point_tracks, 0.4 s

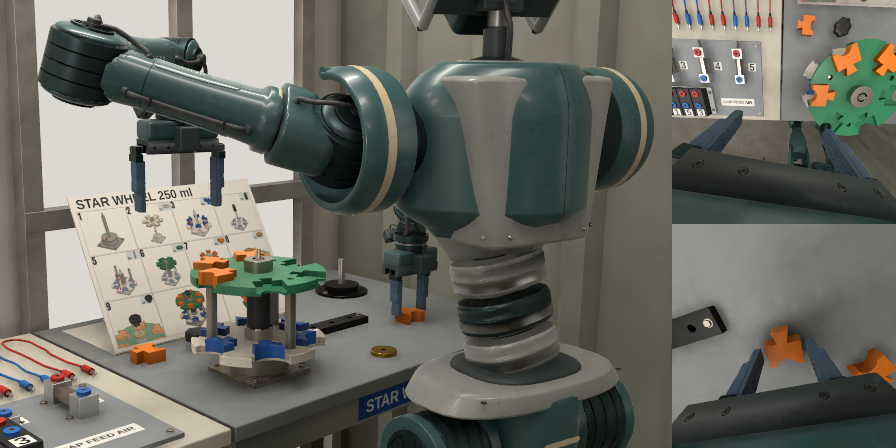R 147 168 1846, -2 98 18, 76 -10 64, 59. L -234 -34 1362, -1 98 18, 84 -8 54, 110. Base. Camera 527, 1 -98 -18
0: (409.8, 247.9, 1.825)
1: (393.8, 309.2, 1.821)
2: (421.6, 303.0, 1.871)
10: (176.7, 119.0, 1.341)
11: (217.6, 196.8, 1.397)
12: (136.4, 203.0, 1.327)
base: (0.000, 0.000, 0.000)

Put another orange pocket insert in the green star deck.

0: (409.8, 249.3, 1.825)
1: (393.7, 310.6, 1.822)
2: (421.5, 304.4, 1.872)
10: (176.6, 119.0, 1.341)
11: (217.6, 196.9, 1.397)
12: (136.4, 203.1, 1.327)
